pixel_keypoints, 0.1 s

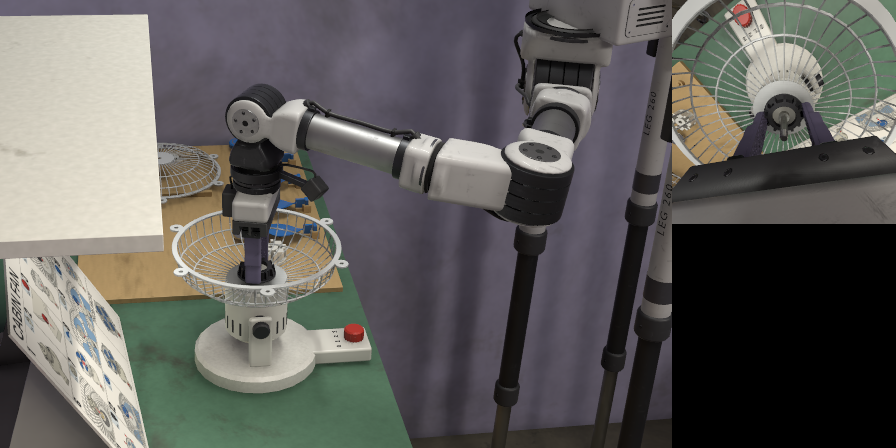R -109 55 1551, -3 89 46, -11 46 -88, 48. Base. Camera 930, 4 -89 -46

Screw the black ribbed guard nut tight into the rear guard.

R421443501426538504415579498
